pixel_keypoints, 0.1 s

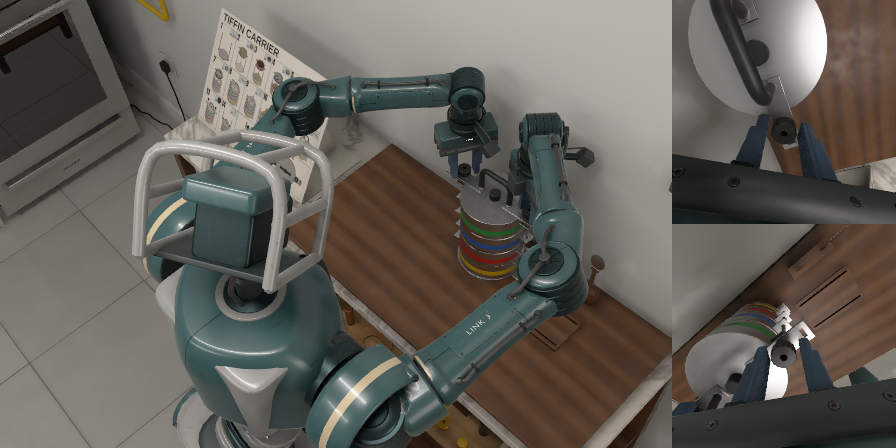R 361 -25 1440, 10 61 78, 29 74 -61, 33. L 253 -108 1518, 11 61 78, -98 22 -3, 33. Base. Camera 1378, -10 -61 -78

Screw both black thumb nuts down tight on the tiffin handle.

R698414500679468497704488503 L628351501618428495636406506
